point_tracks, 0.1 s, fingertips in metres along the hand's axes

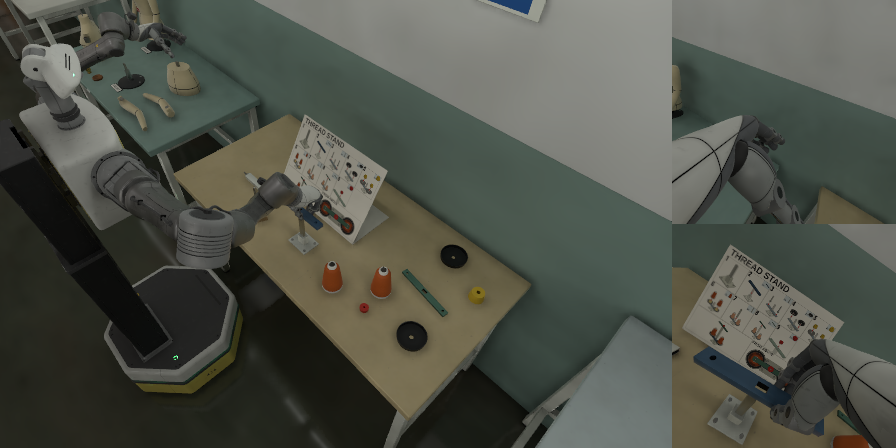R -96 -37 1335, -4 60 80, 74 -52 43, 20, tips 15 29 134, 25 66 136, 6 66 135, -11 46 60. L -620 -695 1623, 76 46 45, -9 77 -64, 104, tips 9 10 133, 25 -112 135, 7 -113 135, -11 -113 131. Base. Camera 1192, 0 -64 -77
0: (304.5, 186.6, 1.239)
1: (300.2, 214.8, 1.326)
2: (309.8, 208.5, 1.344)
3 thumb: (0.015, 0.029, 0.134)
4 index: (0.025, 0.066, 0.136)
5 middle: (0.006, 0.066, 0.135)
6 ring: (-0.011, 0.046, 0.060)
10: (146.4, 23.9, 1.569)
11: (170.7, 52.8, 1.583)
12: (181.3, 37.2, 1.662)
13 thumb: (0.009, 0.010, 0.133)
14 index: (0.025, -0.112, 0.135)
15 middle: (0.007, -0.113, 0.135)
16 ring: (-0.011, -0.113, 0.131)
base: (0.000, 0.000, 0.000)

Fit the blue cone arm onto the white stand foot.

0: (304.7, 190.7, 1.252)
1: (302.2, 217.2, 1.342)
2: (308.2, 213.1, 1.353)
3 thumb: (0.016, 0.058, 0.124)
4 index: (0.023, 0.049, 0.130)
5 middle: (0.007, 0.053, 0.130)
6 ring: (-0.011, 0.046, 0.061)
10: (146.4, 23.9, 1.569)
11: (170.7, 52.8, 1.583)
12: (181.4, 37.2, 1.662)
